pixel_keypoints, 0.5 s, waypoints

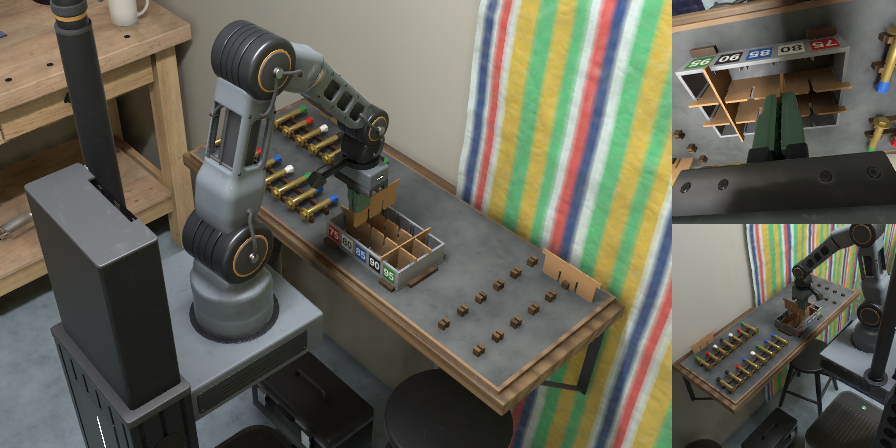R 46 -42 1706, -1 76 65, -69 -47 54, 2. Base. Camera 1216, 1 -76 -65

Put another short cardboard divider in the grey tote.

R528394498529472499522466497
